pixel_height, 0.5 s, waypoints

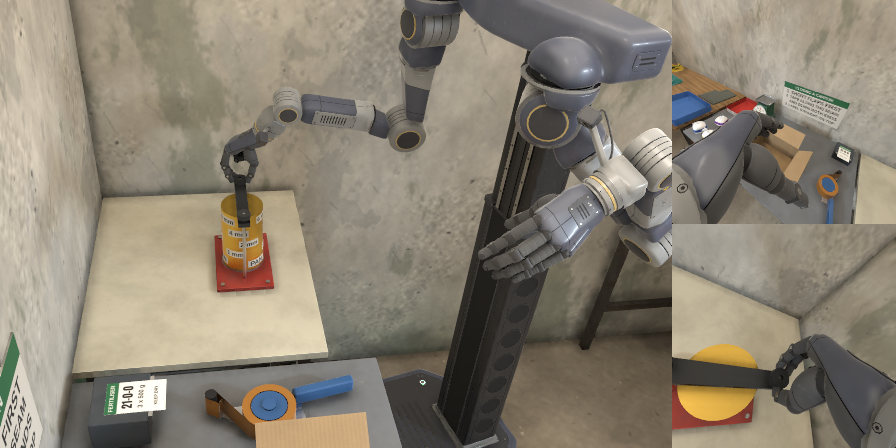R -178 918 1432, 1 100 -1, -97 1 23, 22, tips 14 28 124, 24 67 125, 6 64 124, -10 42 56, -22 41 51. L 277 580 778, -65 71 27, 49 11 87, 96, tips 15 12 123, 21 -106 124, 4 -106 125, -13 -107 122, -28 -104 102. Base. Camera 1132, 4 59 81, 100 -7 0

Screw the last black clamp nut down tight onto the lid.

R240177213501597500485t505521494i498488497m500492497r500500500l500501499 L500238552t500500500 B500500500
